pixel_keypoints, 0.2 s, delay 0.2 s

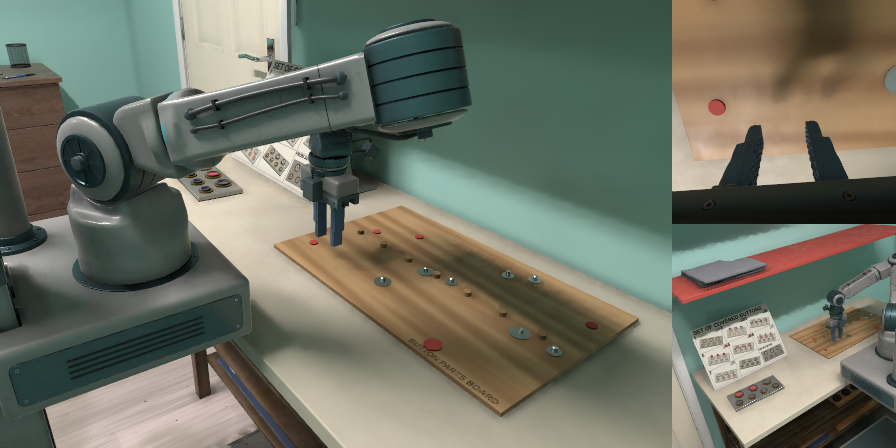R -14 18 956, -1 90 43, 60 35 -72, 37. Base. Camera 484, 2 -90 -43

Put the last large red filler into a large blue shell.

R529450405518540414536562405 B500500500
